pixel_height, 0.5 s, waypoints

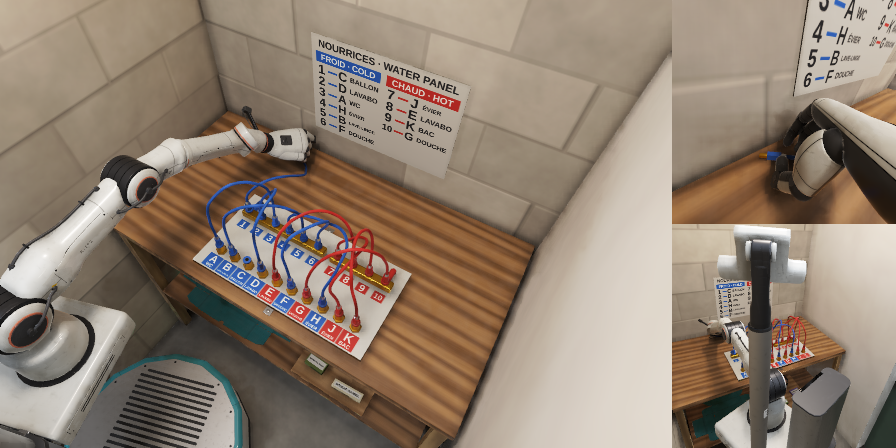R -143 1104 1160, 6 85 52, 98 -14 11, 10, tips 24 44 154, 25 89 157, 9 61 105, -14 57 93, -31 55 84. Base. Camera 1124, 0 80 59, 100 0 0

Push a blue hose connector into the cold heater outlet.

R296148004500500499501t500500500i500500500m500500500r500500500l501500499 B500500500
